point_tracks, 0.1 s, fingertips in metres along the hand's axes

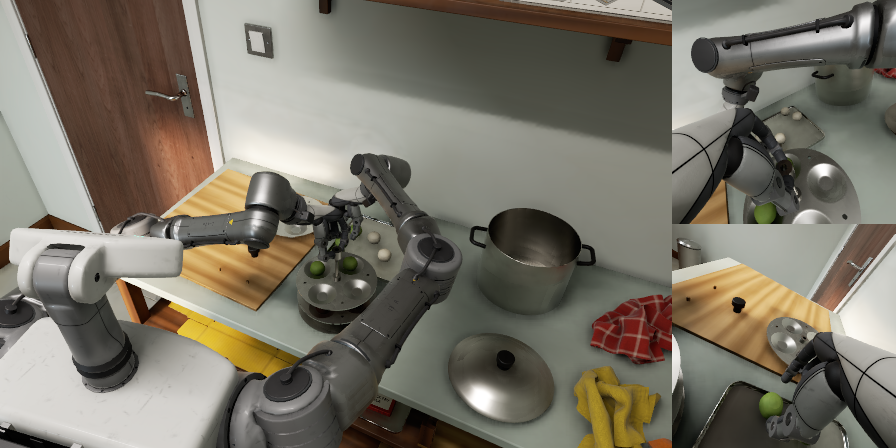R 16 19 1368, -8 84 54, -83 -36 44, 30, tips 13 19 134, 17 83 136, 6 47 80, -11 44 71. L 2 64 1140, 27 85 45, -62 51 -60, 7, tips 17 -35 122, 19 -66 124, 7 -49 67, -11 -46 60. Base. Camera 1768, -1 -77 -64
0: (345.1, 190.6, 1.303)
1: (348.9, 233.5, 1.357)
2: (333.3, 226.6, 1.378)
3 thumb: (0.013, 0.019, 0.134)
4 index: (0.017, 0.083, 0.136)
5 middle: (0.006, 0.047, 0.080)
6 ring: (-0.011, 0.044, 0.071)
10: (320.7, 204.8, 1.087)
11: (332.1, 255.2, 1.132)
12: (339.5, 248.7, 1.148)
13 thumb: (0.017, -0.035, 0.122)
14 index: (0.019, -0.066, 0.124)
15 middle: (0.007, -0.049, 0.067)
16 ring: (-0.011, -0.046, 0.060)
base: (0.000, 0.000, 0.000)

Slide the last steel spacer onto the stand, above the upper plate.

0: (345.0, 190.6, 1.303)
1: (348.9, 233.5, 1.357)
2: (333.3, 226.6, 1.379)
3 thumb: (0.013, 0.018, 0.134)
4 index: (0.016, 0.082, 0.136)
6 ring: (-0.011, 0.043, 0.071)
10: (320.2, 208.4, 1.093)
11: (332.7, 257.5, 1.140)
12: (338.3, 252.6, 1.152)
13 thumb: (0.018, -0.043, 0.119)
14 index: (0.020, -0.057, 0.120)
16 ring: (-0.011, -0.046, 0.061)
